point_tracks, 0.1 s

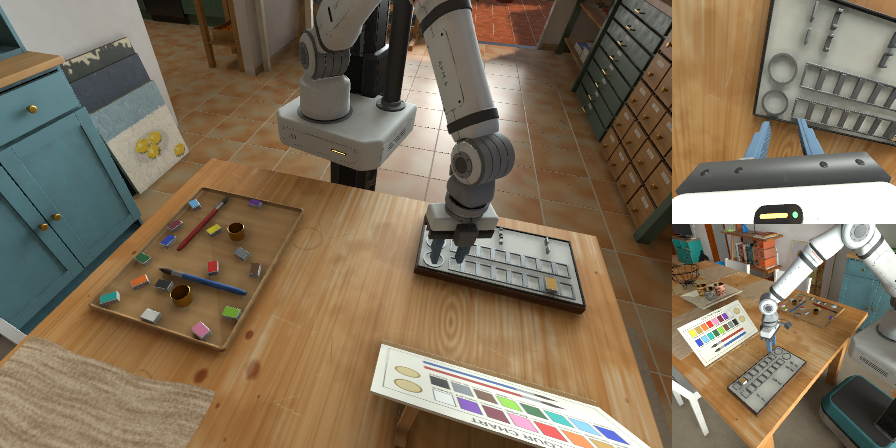R 217 63 668, 0 72 70, 100 -2 2, 38. Camera 574, 1 -72 -70
0: (462.3, 209.6, 0.584)
1: (431.3, 255.6, 0.667)
2: (461.0, 255.1, 0.668)

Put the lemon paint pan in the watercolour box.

0: (430.7, 204.6, 0.593)
1: (403.8, 251.2, 0.674)
2: (432.5, 249.1, 0.679)
